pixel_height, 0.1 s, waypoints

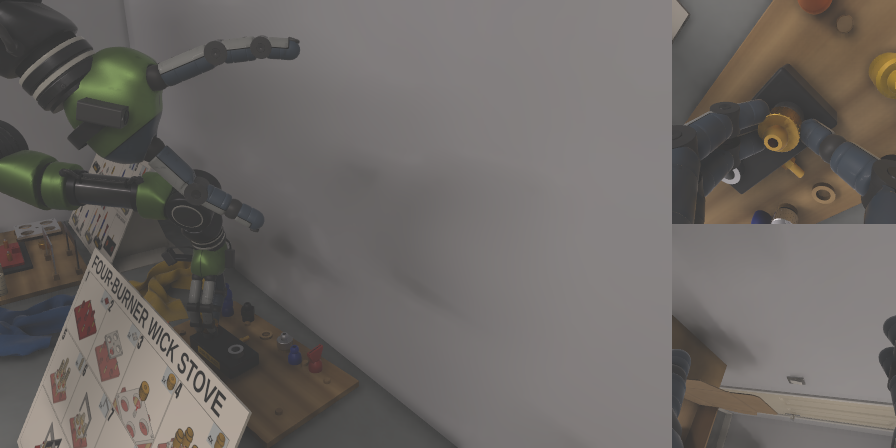R -62 91 423, 97 24 10, 24 -97 3, 126, tips 0 -75 146, 12 74 147, -12 74 147. L -225 500 776, -4 97 -25, 14 25 96, 20, tips 0 19 145, 12 -18 146, -12 -18 146. Base. Camera 562, 0 37 93, 100 0 0

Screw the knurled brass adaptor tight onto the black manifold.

R262135471t500500500i500500500m500500500 L210320062500577499486t500489496i500507498m500508498 B500500500
